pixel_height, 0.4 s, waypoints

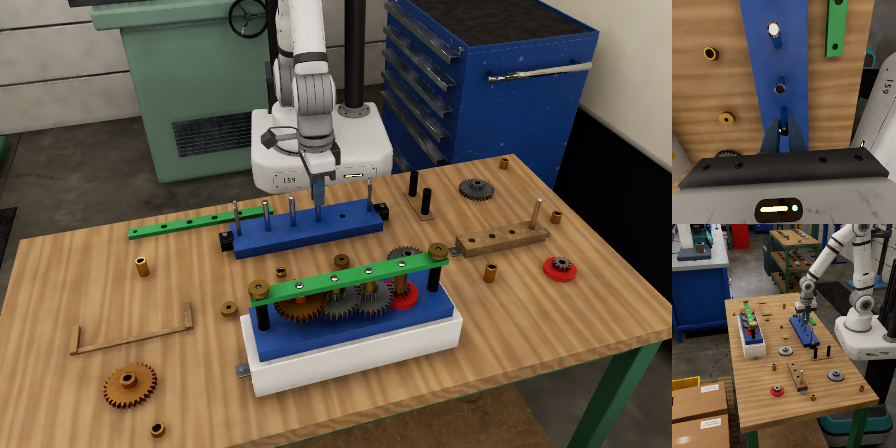R -43 639 875, 0 100 0, -28 0 96, 11. Base. Camera 724, -1 63 78, 100 1 0

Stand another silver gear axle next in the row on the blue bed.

R317197082500500500489 B500500500
